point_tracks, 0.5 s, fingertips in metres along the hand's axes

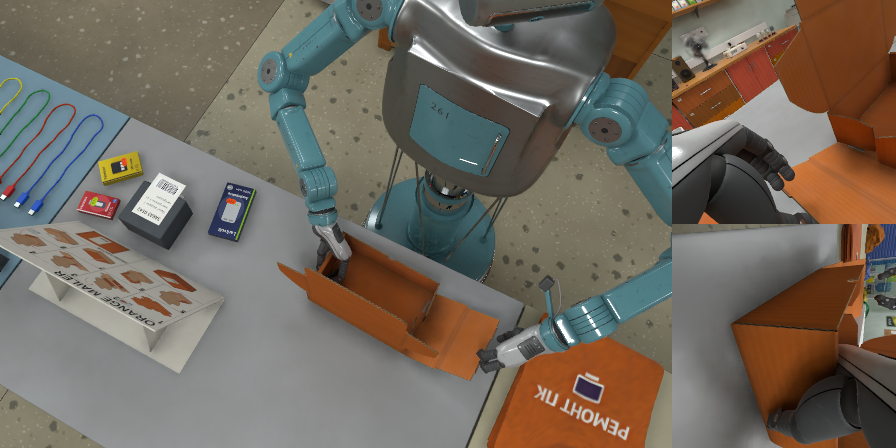R -36 113 1364, -45 74 49, 82 56 -10, 3, tips 16 47 124, 21 65 124, 4 65 124. L 318 250 1206, -21 17 96, 77 -57 28, 35, tips 15 -21 124, 21 -71 125, 4 -72 125. Base. Camera 2170, -1 -38 -92
0: (343.5, 233.8, 1.305)
1: (315.3, 269.1, 1.366)
2: (323.6, 275.0, 1.363)
3 thumb: (0.016, 0.047, 0.124)
4 index: (0.021, 0.065, 0.124)
5 middle: (0.004, 0.065, 0.124)
10: (522.4, 347.6, 1.090)
11: (501.2, 337.5, 1.213)
12: (482.3, 354.6, 1.198)
13 thumb: (0.015, -0.021, 0.124)
14 index: (0.021, -0.071, 0.125)
15 middle: (0.004, -0.072, 0.125)
base: (0.000, 0.000, 0.000)

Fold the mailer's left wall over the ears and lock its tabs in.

0: (343.4, 234.4, 1.311)
1: (315.7, 269.7, 1.372)
2: (322.8, 274.7, 1.370)
3 thumb: (0.020, 0.078, 0.106)
4 index: (0.021, 0.049, 0.119)
5 middle: (0.004, 0.059, 0.121)
10: (531.8, 367.6, 1.125)
11: (503.0, 343.4, 1.245)
12: (488.3, 364.8, 1.234)
14 index: (0.021, -0.072, 0.125)
15 middle: (0.004, -0.071, 0.125)
